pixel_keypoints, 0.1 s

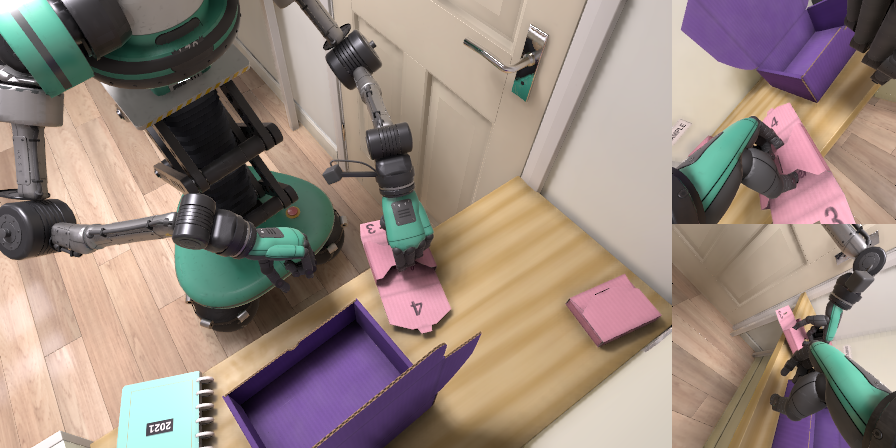R -68 94 818, 26 78 57, 85 -46 24, 18, tips 15 24 124, 15 70 125, 6 43 74, -10 41 66, -21 39 60. L 112 61 867, 8 56 83, -24 -80 56, 18, tips 15 -21 124, 15 -65 125, 7 -43 71, -10 -40 62, -21 -40 56. Base. Camera 792, -9 -55 -83

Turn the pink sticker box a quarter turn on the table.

R437499500452587501469573499t500501500i500500500m500500500r500500500l500500500 L569484506566531501568548510t500494499i500505499m500500498r500500499l500500498 B500500500
